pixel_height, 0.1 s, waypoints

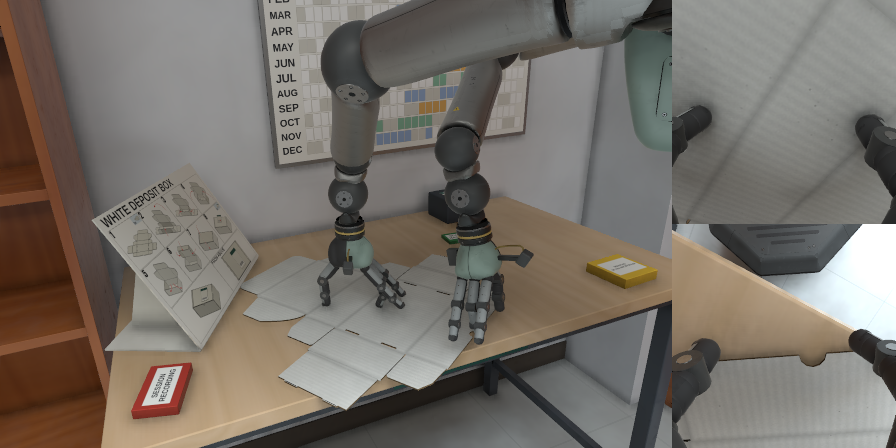R 255 474 750, 17 97 -14, -61 -1 -79, 84, tips 0 -52 145, 23 102 129, 0 50 146, -23 102 129. L 7 492 866, 0 100 1, -99 -1 16, 94, tips 0 57 145, 23 -99 132, 0 -55 145, -23 -100 131. Base. Camera 511, -2 35 94, 100 6 0

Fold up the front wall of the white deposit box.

R486325014495500493499t500500500i500499500m500500500r500499500 L353305007500500502504t500502500i500497498m500498502r500501500 B500500500
